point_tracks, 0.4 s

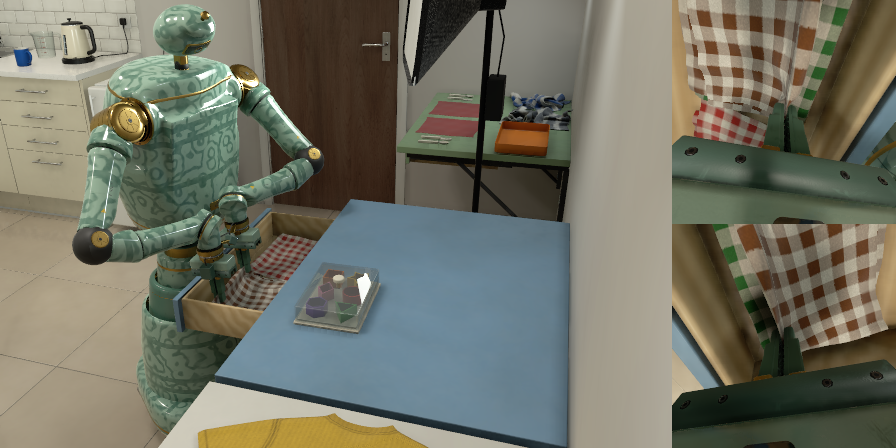R -312 197 1751, 11 91 40, 95 3 -32, 3. L -264 128 1900, 12 91 39, -94 -2 33, 3. Base. Camera 1638, -2 -90 -43
0: (210.8, 256.3, 1.703)
1: (215.2, 295.7, 1.755)
2: (222.8, 296.3, 1.748)
10: (237.4, 229.4, 1.853)
11: (241.1, 266.5, 1.904)
12: (248.2, 266.9, 1.896)
base: (0.000, 0.000, 0.000)

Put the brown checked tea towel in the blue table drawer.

0: (210.0, 256.5, 1.703)
1: (212.5, 295.6, 1.757)
2: (223.4, 296.5, 1.747)
10: (237.3, 229.3, 1.854)
11: (239.1, 266.4, 1.906)
12: (249.3, 267.0, 1.895)
